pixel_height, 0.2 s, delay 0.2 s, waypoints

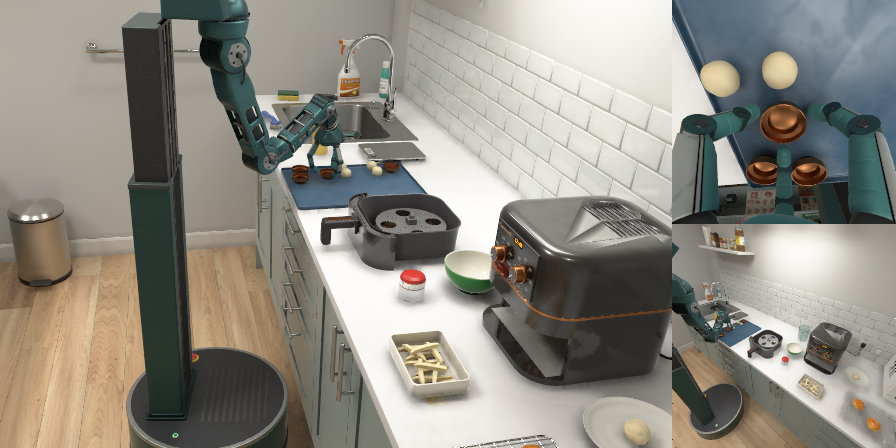R 15 842 2128, 0 100 0, -40 0 -91, 63, tips 0 -40 152, 34 20 153, -34 20 152. Base. Camera 878, 2 44 90, 100 -5 0

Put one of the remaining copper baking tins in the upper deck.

R327170030500500500498t500502500i497498500m502499500 B500500500
